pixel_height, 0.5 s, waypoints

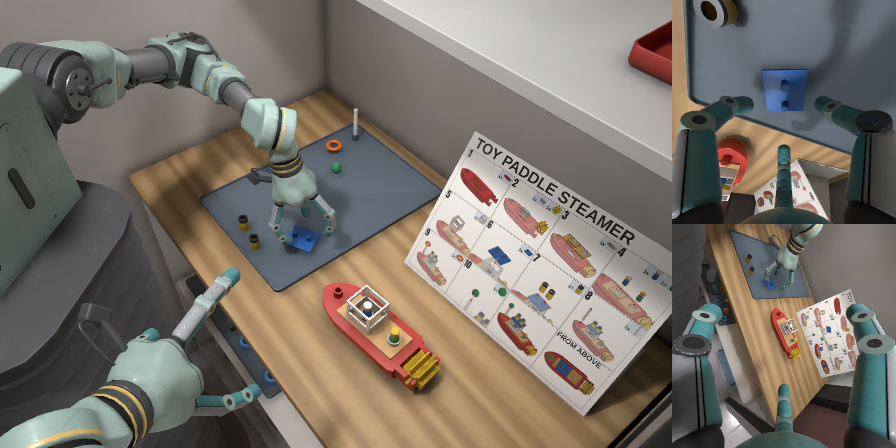R -153 554 329, 27 53 80, 95 -26 -16, 142, tips 0 -82 147, 71 41 147, -71 41 147. L -69 822 745, 19 98 -9, -9 11 99, 78, tips 0 47 147, 40 -24 146, -41 -24 147. Base. Camera 881, -1 74 67, 100 1 0

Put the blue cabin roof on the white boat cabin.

R208336327500500500500 L309237024t500500500i500500500m500500500 B500500500
